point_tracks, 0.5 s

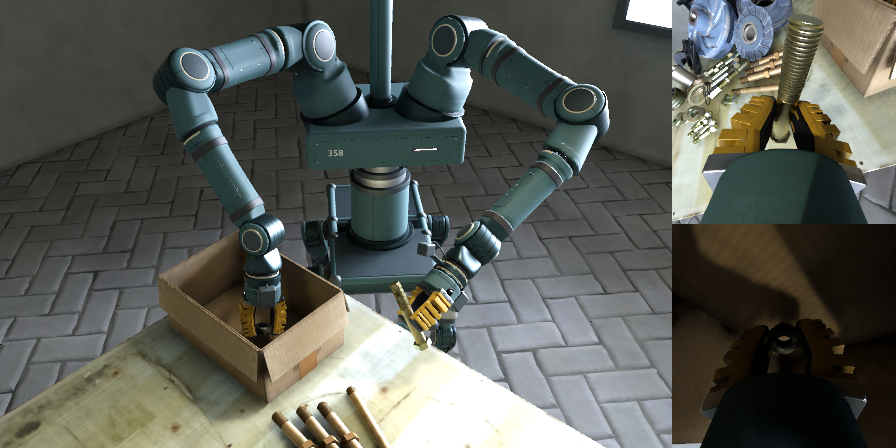R -146 208 1265, -3 95 30, 96 -6 28, 28. L 142 176 1169, -66 70 -27, -41 -5 91, 16. Camera 933, -3 -82 -57
0: (261.4, 271.1, 1.229)
1: (250.0, 328.4, 1.259)
2: (273.8, 325.7, 1.272)
10: (452.2, 271.7, 1.201)
11: (407.1, 316.8, 1.186)
12: (417.4, 320.4, 1.153)

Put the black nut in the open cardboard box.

0: (262.6, 280.2, 1.243)
1: (252.5, 336.5, 1.273)
2: (273.7, 334.1, 1.285)
10: (452.4, 271.3, 1.201)
11: (408.6, 316.8, 1.181)
12: (416.3, 319.5, 1.157)
